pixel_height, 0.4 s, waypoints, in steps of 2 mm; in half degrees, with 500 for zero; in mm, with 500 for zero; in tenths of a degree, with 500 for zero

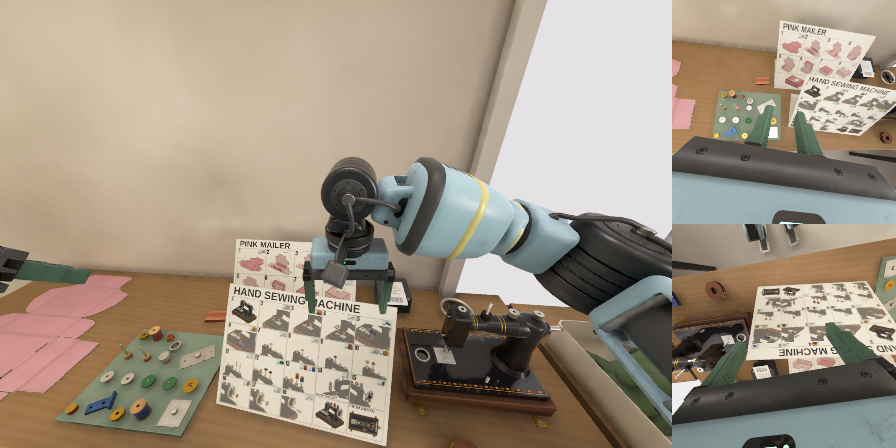R 19 297 282, 0 100 0, -100 0 1, 110. L -400 215 264, 18 73 66, 97 0 -26, 30. Base. Camera 1463, 0 45 89, 100 0 0

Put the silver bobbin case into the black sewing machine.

R345303583500500500500 L065273624500500500500 B521528576
